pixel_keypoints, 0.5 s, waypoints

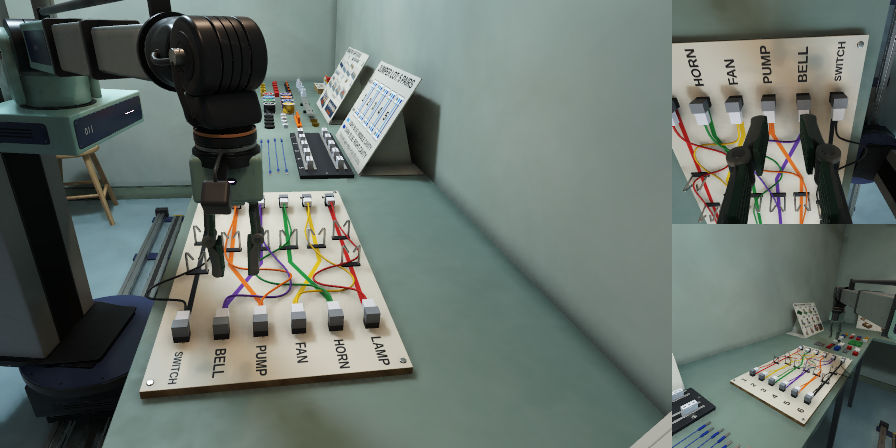R -119 43 514, -3 90 44, -99 4 -15, 28. Camera 415, 4 -90 -44

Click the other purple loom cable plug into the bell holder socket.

R400385439428537446385541445
